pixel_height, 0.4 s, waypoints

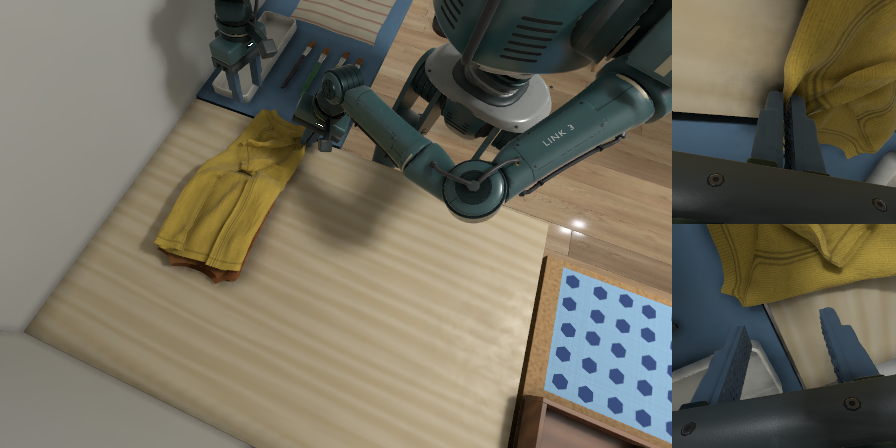R -182 562 543, -7 99 -12, -50 -14 -85, 54. L -59 665 485, -37 92 9, -89 -39 25, 4. Base. Camera 684, 1 93 38, 100 -1 0

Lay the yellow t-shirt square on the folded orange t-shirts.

R246087122 L306139021505501518502 B500500500
